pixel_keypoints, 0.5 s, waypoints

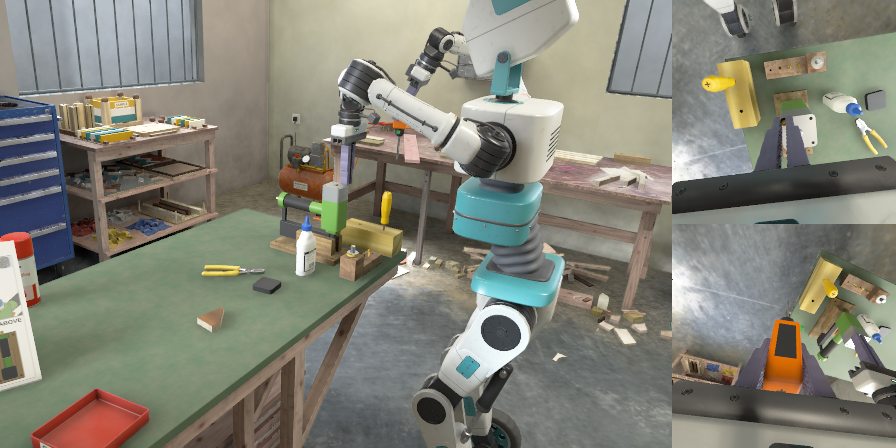R 198 -345 1721, -45 78 43, -32 31 -89, 42. L 31 -130 1596, -5 94 34, -52 27 -81, 7. Base. Camera 1429, 5 -94 -35

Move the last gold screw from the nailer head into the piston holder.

R580286500563335497559338502 L513351491509412493512411489
